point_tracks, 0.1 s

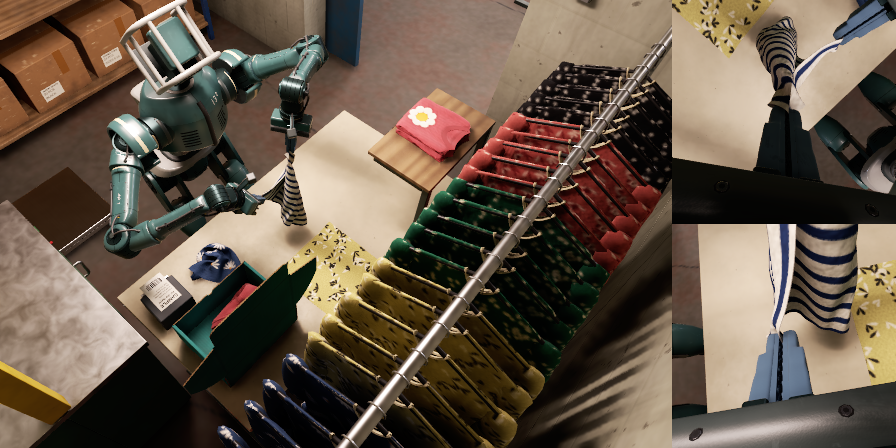R -239 -77 1559, 43 -2 90, 75 56 -35, 2. L -134 -226 1467, -10 61 78, -98 -20 3, 2. Base. Camera 1501, 3 -54 -84
0: (235.9, 197.7, 1.450)
1: (256.9, 196.8, 1.562)
2: (261.6, 200.5, 1.555)
10: (290.9, 115.4, 1.373)
11: (286.2, 146.4, 1.468)
12: (293.3, 147.8, 1.467)
base: (0.000, 0.000, 0.000)

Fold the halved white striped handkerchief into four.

0: (236.7, 195.6, 1.429)
1: (256.7, 198.8, 1.543)
2: (261.1, 202.2, 1.535)
10: (294.5, 117.2, 1.382)
11: (290.6, 147.6, 1.477)
12: (297.1, 149.3, 1.475)
